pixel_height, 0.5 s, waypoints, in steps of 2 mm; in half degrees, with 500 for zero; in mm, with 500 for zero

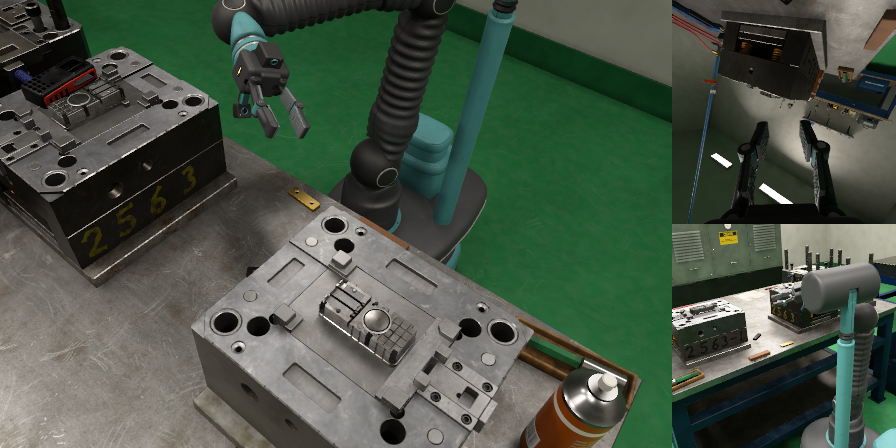R -46 502 641, 40 21 -89, 82 34 45, 40. Camera 1428, 4 74 67, 100 -5 0

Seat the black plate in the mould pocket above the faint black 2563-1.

R286134459484460549500
